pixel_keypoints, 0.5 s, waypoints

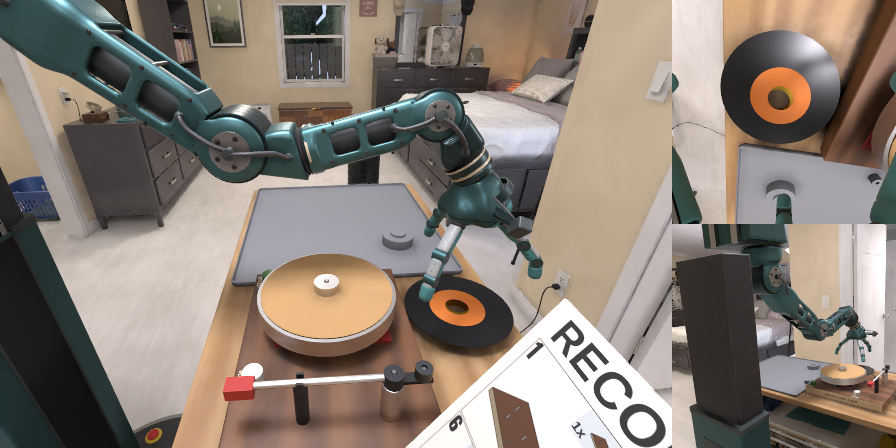R 198 69 555, 0 88 47, -97 -11 22, 148, tips 0 -103 139, 90 52 140, -90 52 140. Base. Camera 423, -1 -88 -47

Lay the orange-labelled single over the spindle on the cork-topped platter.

R635502541677608541571587534t500502501i496497502m504497502 B500500500
